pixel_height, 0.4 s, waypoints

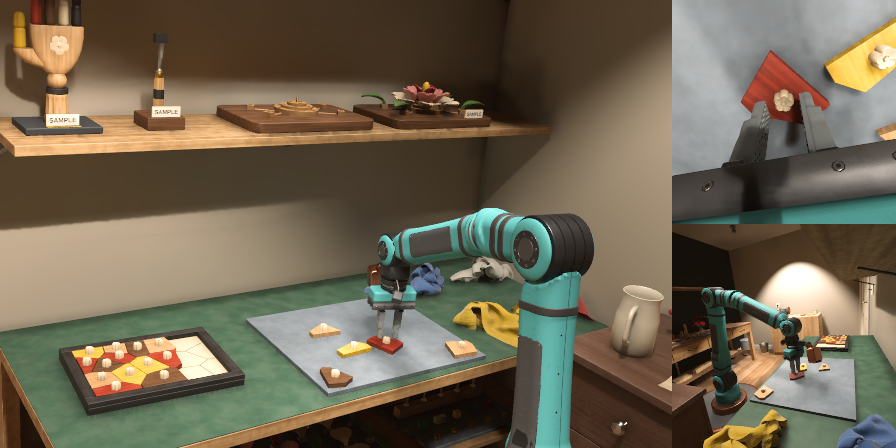R 216 845 1790, 0 100 0, -97 0 -26, 30. Camera 896, 3 30 95, 99 -10 0

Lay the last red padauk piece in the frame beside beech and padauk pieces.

R386336038
